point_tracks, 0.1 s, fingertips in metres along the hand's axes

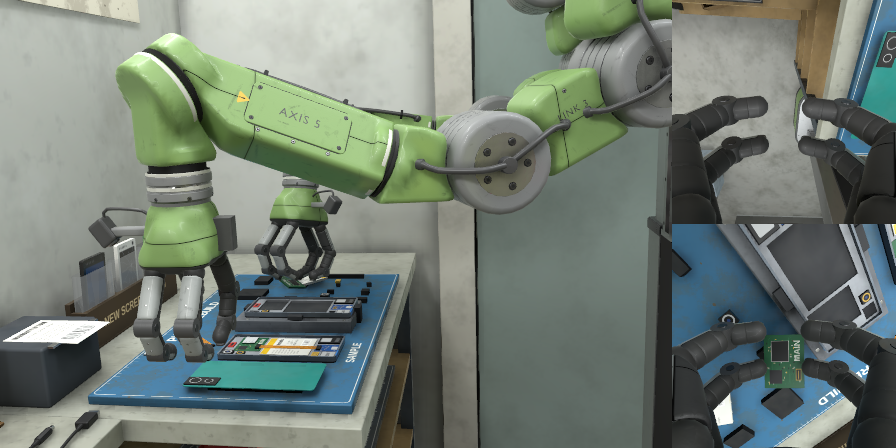R -64 92 1085, -5 100 -3, -70 -6 -71, 25, tips 18 -21 131, 18 21 131, -18 23 132, -18 -23 132. L -135 125 651, 5 98 19, 17 -20 97, 25, tips 18 21 130, 18 -20 131, -18 -20 130, -18 21 131. Base. Camera 349, -5 -98 -19
0: (298.6, 205.7, 1.089)
1: (305.2, 280.2, 1.101)
2: (284.3, 280.2, 1.069)
3 thumb: (0.018, -0.021, 0.131)
4 index: (0.018, 0.021, 0.131)
5 middle: (-0.018, 0.023, 0.132)
6 ring: (-0.018, -0.023, 0.132)
10: (183.1, 231.1, 0.628)
11: (203.1, 344.2, 0.672)
12: (186.1, 362.0, 0.629)
13 thumb: (0.018, 0.021, 0.130)
14 index: (0.018, -0.020, 0.131)
15 middle: (-0.018, -0.020, 0.130)
16 ring: (-0.018, 0.021, 0.131)
base: (0.000, 0.000, 0.000)

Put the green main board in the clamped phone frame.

0: (294.0, 205.6, 1.074)
1: (298.8, 279.0, 1.100)
2: (284.5, 282.1, 1.059)
5 middle: (-0.018, 0.018, 0.130)
6 ring: (-0.018, -0.018, 0.130)
10: (183.1, 231.0, 0.628)
11: (203.0, 344.1, 0.672)
12: (186.1, 361.8, 0.629)
13 thumb: (0.018, 0.020, 0.131)
14 index: (0.018, -0.020, 0.130)
15 middle: (-0.018, -0.021, 0.130)
16 ring: (-0.018, 0.021, 0.130)
